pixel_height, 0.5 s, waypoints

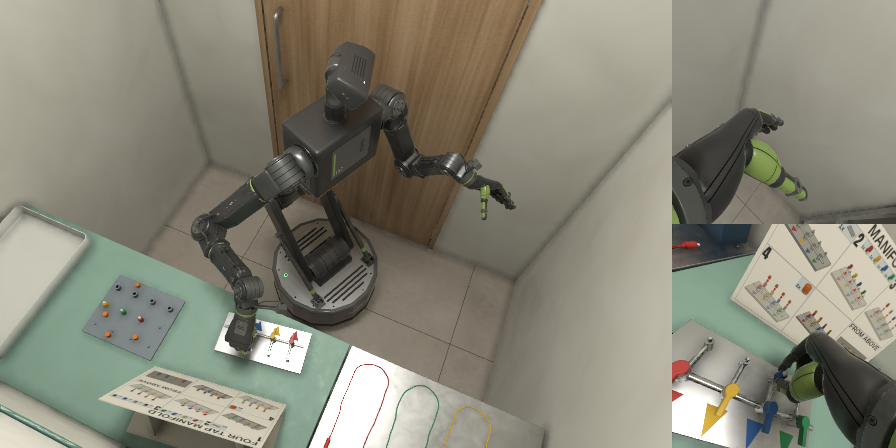R -215 1484 431, 1 100 -1, -30 0 -95, 1, tips 13 35 124, 16 58 125, 7 44 64, -10 41 57, -21 40 52. L 578 1359 851, 34 49 -80, -90 -9 -43, 96, tips 15 12 123, 21 -106 124, 4 -106 125, -13 -107 122, -28 -104 102. Base. Camera 1542, 3 86 50, 100 -3 0

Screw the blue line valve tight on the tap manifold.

R247345059500529501499t506517495i503484494m500501498r499500500l500500500 L497210184500500500500 B500500500
